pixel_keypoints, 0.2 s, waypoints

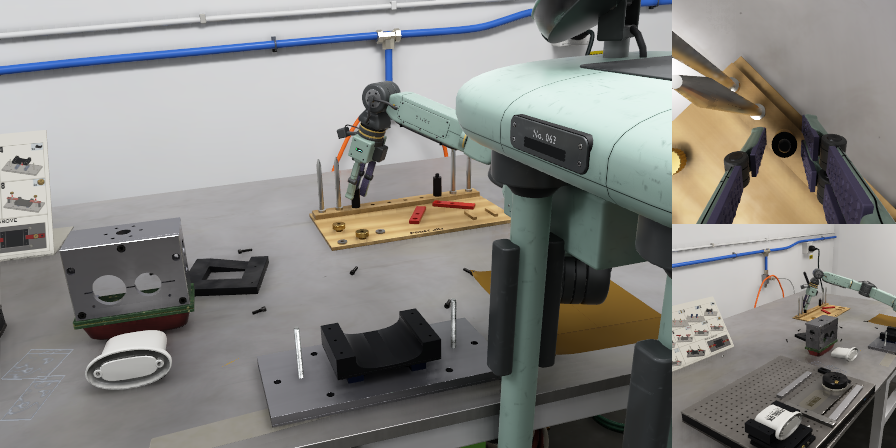R 48 -86 1511, -23 83 50, 51 -33 79, 34. Base. Camera 516, -6 -94 -35

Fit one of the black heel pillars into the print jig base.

R530387501513456501523446501 B500500500
